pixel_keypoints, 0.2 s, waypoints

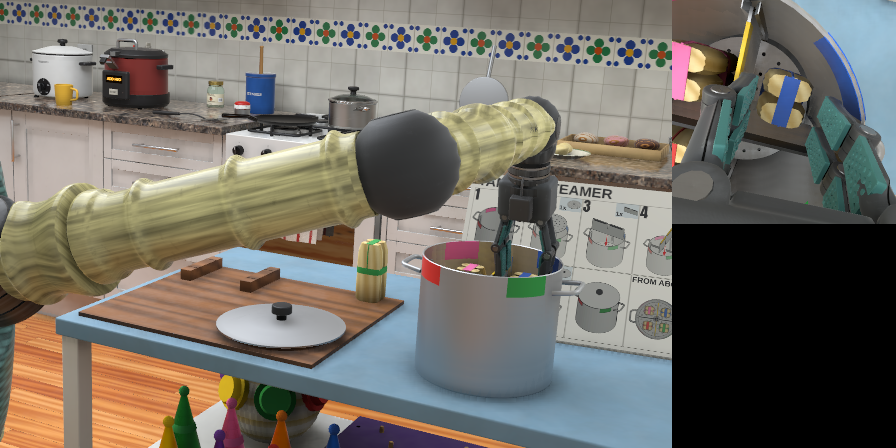R 298 66 1495, 3 93 38, 90 14 -41, 55. Camera 566, 5 -97 -23

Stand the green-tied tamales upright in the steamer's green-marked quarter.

R690423497664526496710536496
